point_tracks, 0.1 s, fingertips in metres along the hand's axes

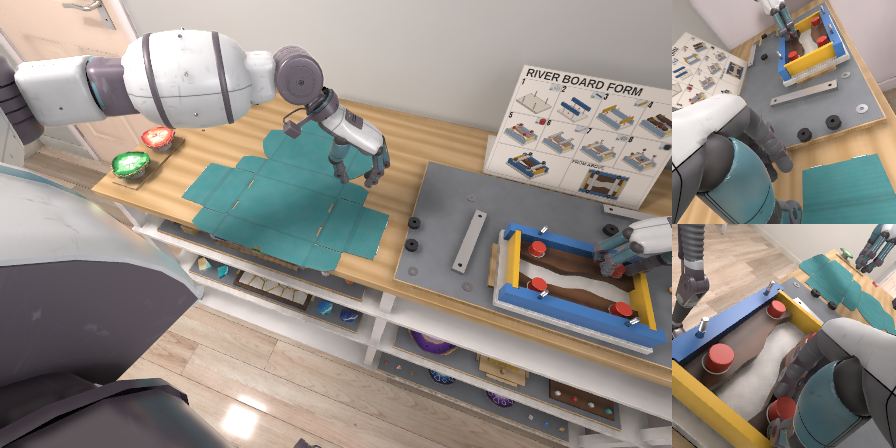R 585 90 676, 0 58 81, -98 -14 10, 23, tips 21 37 153, 30 81 155, 5 79 154. L 46 -103 727, 0 59 81, -100 -4 3, 33, tips 21 -32 153, 30 -85 155, 6 -84 154. Base. Camera 674, 0 -59 -81
0: (667.4, 234.1, 0.579)
1: (630.4, 268.1, 0.674)
2: (608.2, 264.9, 0.678)
3 thumb: (0.021, 0.037, 0.153)
4 index: (0.030, 0.081, 0.155)
5 middle: (0.005, 0.079, 0.154)
10: (359.1, 132.5, 0.630)
11: (344.1, 176.0, 0.728)
12: (367.8, 176.9, 0.726)
13 thumb: (0.021, -0.032, 0.153)
14 index: (0.030, -0.085, 0.155)
15 middle: (0.006, -0.084, 0.154)
base: (0.000, 0.000, 0.000)

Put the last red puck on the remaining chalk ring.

0: (669.9, 232.8, 0.575)
1: (633.6, 267.4, 0.671)
2: (608.7, 263.7, 0.675)
3 thumb: (0.021, 0.033, 0.153)
4 index: (0.030, 0.084, 0.155)
5 middle: (0.005, 0.082, 0.154)
10: (359.4, 132.2, 0.630)
11: (344.4, 175.8, 0.728)
12: (368.0, 176.7, 0.726)
13 thumb: (0.021, -0.031, 0.153)
